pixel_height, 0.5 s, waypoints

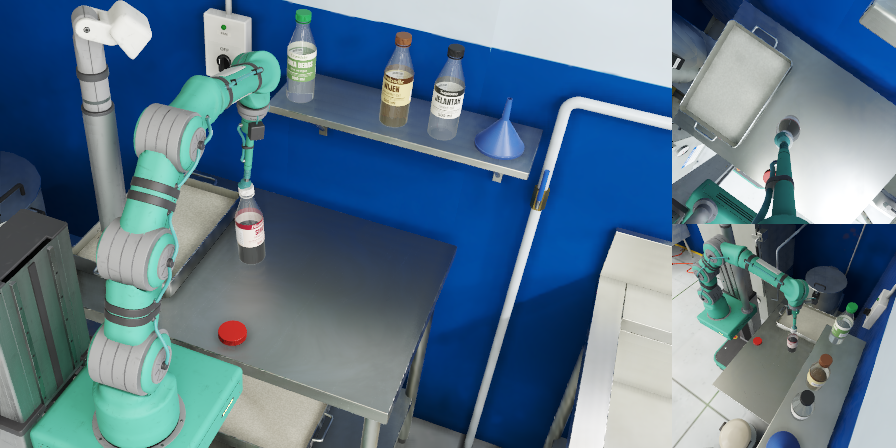R -139 1124 1485, -7 100 3, 91 6 40, 40. Camera 1365, 4 64 77, 100 -6 0

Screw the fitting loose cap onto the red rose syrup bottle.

R244184242503500507500
